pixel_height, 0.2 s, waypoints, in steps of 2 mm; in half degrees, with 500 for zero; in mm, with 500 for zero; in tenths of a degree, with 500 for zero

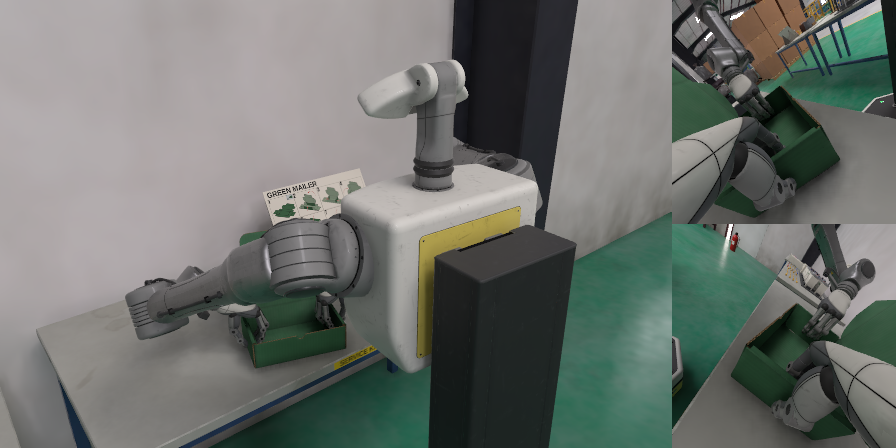R -34 893 1397, 0 100 0, -92 0 -39, 5, tips 17 38 134, 25 59 135, 6 59 135, -11 58 131. L -259 886 1314, 9 100 3, -94 9 -33, 18, tips 16 -36 133, 25 -70 135, 6 -71 135, -11 -71 131. Base. Camera 1726, -1 39 92, 100 3 0

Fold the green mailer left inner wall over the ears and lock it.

R333323416500499500495t496515495i499493497m500496498r500499499 L248340420500500497483t502472488i498516495m500508497r500503499 B501500500
